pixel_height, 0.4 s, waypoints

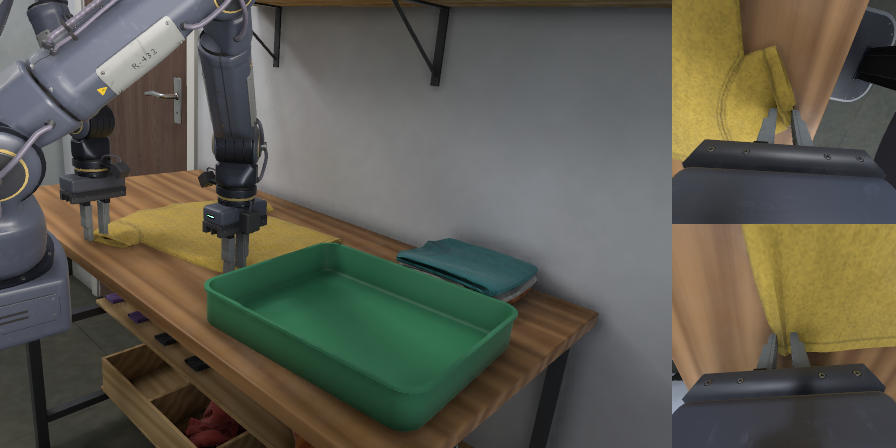R -153 378 894, 0 100 1, 60 -1 80, 18. L -453 377 1012, 0 100 0, -61 0 -79, 20. Base. Camera 392, 3 30 95, 100 -8 0

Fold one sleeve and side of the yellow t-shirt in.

R235266012499500500494 L097232012500499500493 B500500500
